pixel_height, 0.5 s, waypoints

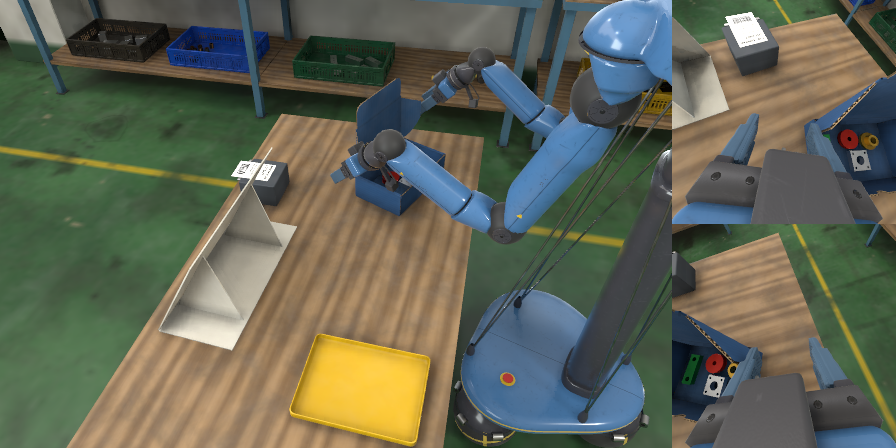R 238 867 1456, -64 72 25, 38 2 92, 69. L -4 866 1124, -44 72 54, 77 -1 64, 69. Base. Camera 1027, -3 69 73, 100 4 0

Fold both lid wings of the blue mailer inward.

R419105158502459514501 L350167158513541504501 B500500499
